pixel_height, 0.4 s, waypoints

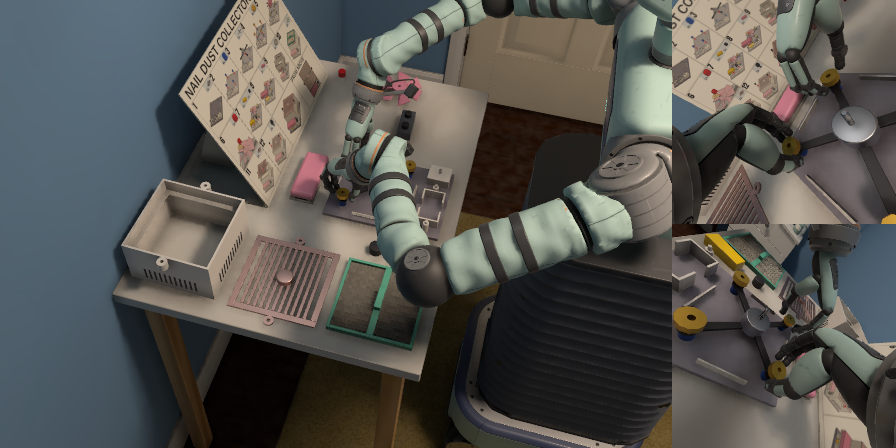R 53 1119 1074, 0 100 1, -50 1 -86, 29, tips 13 19 104, 20 61 106, 6 61 106. L 22 1118 967, 1 100 0, 80 -1 -60, 29, tips 13 -19 105, 20 -60 106, 5 -60 106. Base. Camera 1166, 1 78 62, 100 -1 0

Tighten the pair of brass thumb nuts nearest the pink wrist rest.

R357152049498431500489t500505500i500493499m500494499 L341191048500431502488t500494500i500508500m500506500 B500500500
